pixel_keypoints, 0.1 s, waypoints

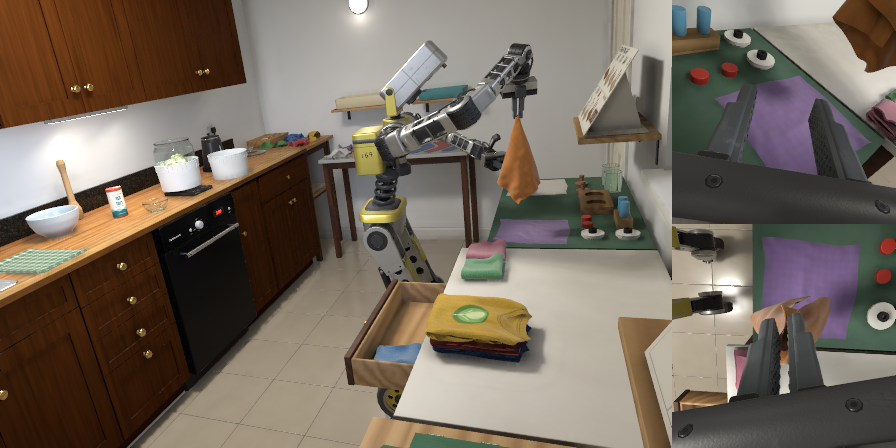R 622 -375 1732, 18 80 57, 98 -10 -17, 8. L 692 -224 2006, 38 43 -82, -93 16 -34, 41. Base. Camera 1501, -14 -94 -31

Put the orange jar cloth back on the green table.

R681284503677335501682335503 L655400500666416499679412497 B500500500
